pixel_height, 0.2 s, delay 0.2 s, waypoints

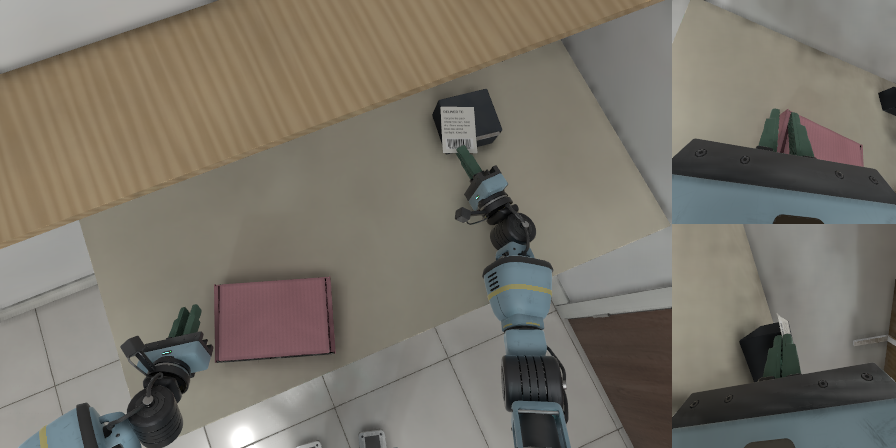R 287 990 411, -42 8 90, -1 -100 9, 0. L -266 913 55, 1 62 78, 95 -26 19, 14. Base. Camera 1069, 1 97 24, 100 -1 0

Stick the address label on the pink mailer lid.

R467162111499501500501 L199309153487533513497 B500500500
